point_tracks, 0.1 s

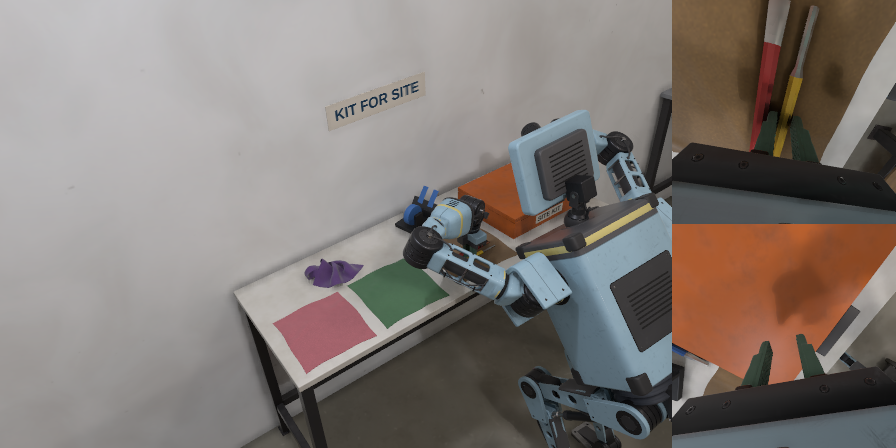R 708 -150 1925, 15 72 67, 96 6 -28, 34. L 471 114 1847, 12 81 57, 50 45 -74, 20. Base. Camera 1213, -13 -82 -56
0: (530.9, 155.6, 1.844)
1: (519.9, 181.8, 1.933)
2: (535.5, 182.3, 1.917)
10: (469.3, 227.9, 1.778)
11: (472.5, 258.1, 1.832)
12: (464.7, 252.6, 1.861)
base: (0.000, 0.000, 0.000)

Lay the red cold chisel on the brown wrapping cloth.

0: (530.8, 155.7, 1.845)
1: (519.9, 181.8, 1.933)
2: (535.4, 182.4, 1.918)
10: (469.2, 227.9, 1.778)
11: (473.3, 258.8, 1.829)
12: (463.8, 252.0, 1.865)
